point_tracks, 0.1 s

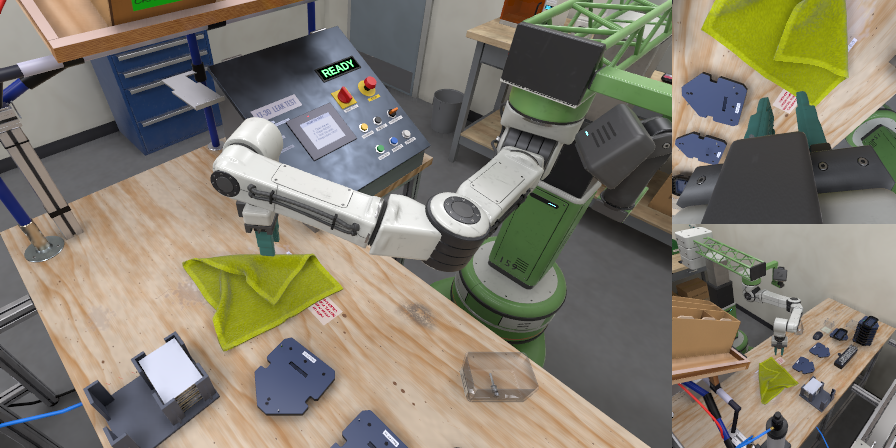R -131 38 797, -1 72 70, 12 -69 71, 28. Camera 1701, 1 -72 -70
0: (261.3, 195.8, 0.713)
1: (265.7, 251.2, 0.779)
2: (271.5, 233.4, 0.814)

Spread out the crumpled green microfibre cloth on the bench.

0: (261.6, 198.6, 0.717)
1: (266.2, 253.4, 0.784)
2: (271.5, 235.7, 0.818)
